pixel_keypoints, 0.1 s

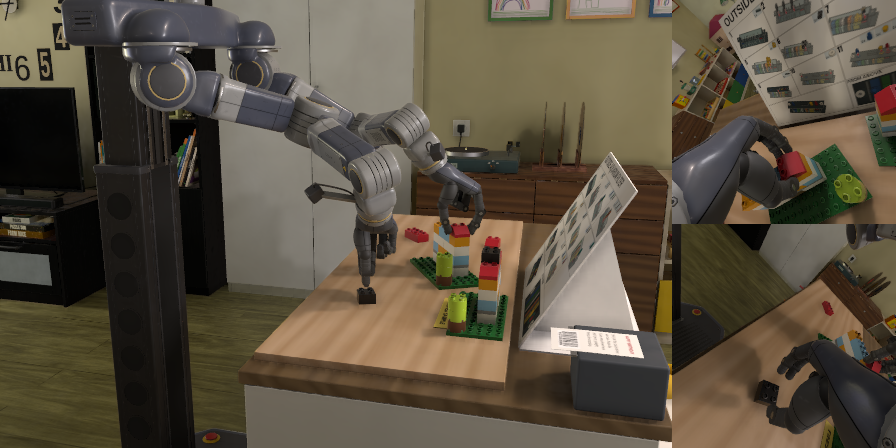R 57 92 1237, 1 97 24, 7 -24 97, 43, tips 15 17 124, 23 75 125, 6 75 125, -10 40 66, -22 39 59. L 252 7 1357, 0 97 25, -98 5 -19, 30, tips 14 -22 124, 23 -67 125, 6 -67 125, -10 -43 56, -22 -42 51. Base. Camera 456, -1 -97 -24

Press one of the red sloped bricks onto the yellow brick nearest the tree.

R530478500526579501532564500t500499500i500500500m500500500r500500500l500500500 L625409500609497499636495500t500505500i500494500m500494500r500501501l501501501 B500500500
